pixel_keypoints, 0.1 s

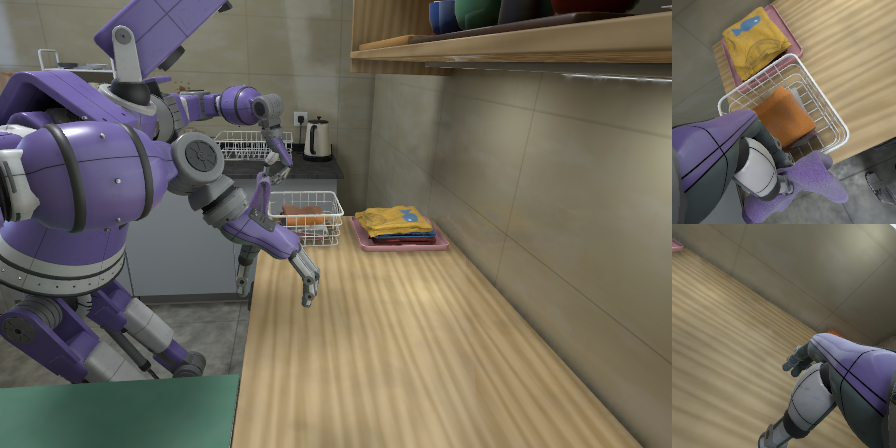R -93 101 596, -4 92 38, 100 4 2, 83, tips 15 -2 125, 21 96 126, 4 96 126, -13 96 122. L -206 -130 1197, -51 83 22, -83 -40 -39, 3, tips 9 -31 125, 22 -48 125, 8 -51 126, -13 -49 123. Base. Camera 528, 4 -92 -38

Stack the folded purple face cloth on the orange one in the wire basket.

R437488500406595500470598500t500501500i500499500m500500500r500500500 L457386505436435506440438503t511454476i496524487m497513493r501501499 B500500500
